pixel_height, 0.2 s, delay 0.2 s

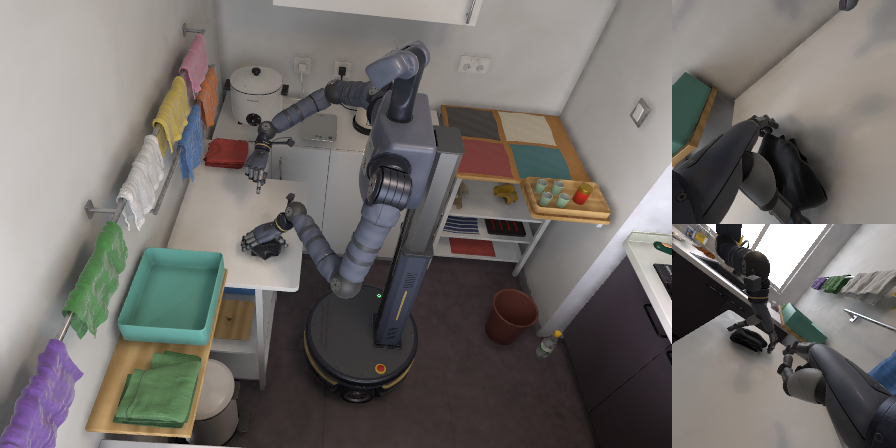R -176 1270 1363, -8 91 -42, -15 -42 -89, 0, tips 32 78 94, 29 110 121, 5 40 64, -10 38 59, -22 37 55. L -131 1357 1144, 0 100 0, 100 0 5, 96, tips 15 27 114, 21 -121 114, 4 -121 116, -13 -122 112, -28 -118 91. Base. Camera 1370, 7 73 68, 100 -9 0

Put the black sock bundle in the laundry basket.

Rt500500500i500500500m500500500r500500500l500500500 L264245010t500500500i500500500m500500500r500500500l500500500 B500500500
